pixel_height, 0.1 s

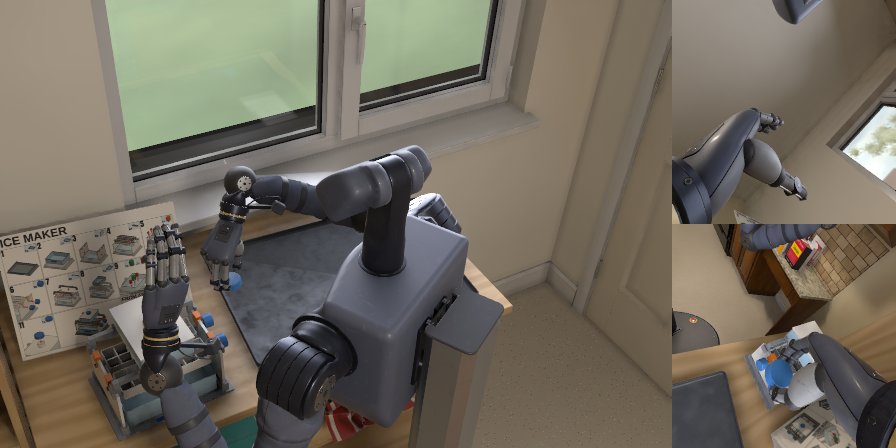R -197 1288 1348, 2 100 -3, -38 -2 -92, 36, tips 16 21 124, 24 72 126, 6 71 125, -10 43 56, -22 42 51. L -272 944 1067, -36 -47 81, -49 83 26, 96, tips 15 12 123, 21 -106 124, 4 -106 125, -13 -107 122, -28 -104 102. Base. Camera 1532, 2 64 77, 100 -3 0

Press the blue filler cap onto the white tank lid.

R205283253499486501485t502519496i499489498m500493497r500499500l501499500 L159245589500500500500 B500500500
